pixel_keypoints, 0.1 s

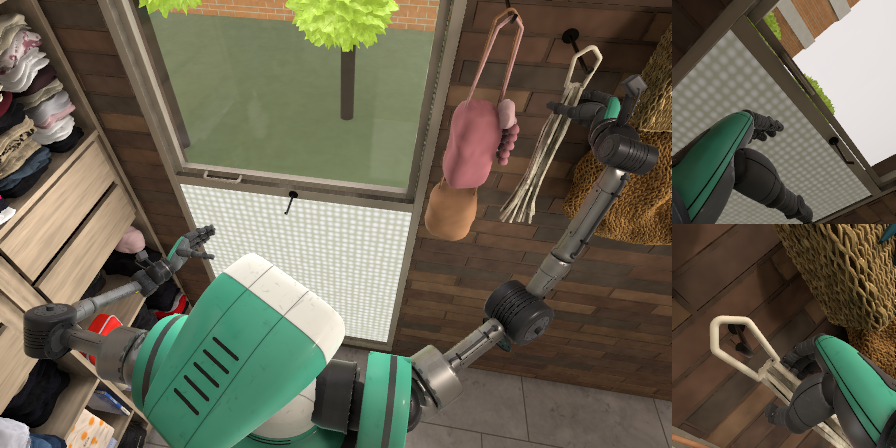R 460 -246 834, -47 -43 77, 87 -38 32, 40, tips 15 16 124, 21 72 125, 4 70 125, -12 79 122, -27 73 109. L -391 56 1290, 98 -16 14, 21 73 -65, 96, tips 15 12 123, 21 -106 124, 4 -106 125, -13 -107 122, -28 -104 102. Camera 2003, 0 -67 -74

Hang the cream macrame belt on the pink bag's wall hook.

R779348524714332525729322518t501532492i500484497m500494498r500498499l502497500 L335535500
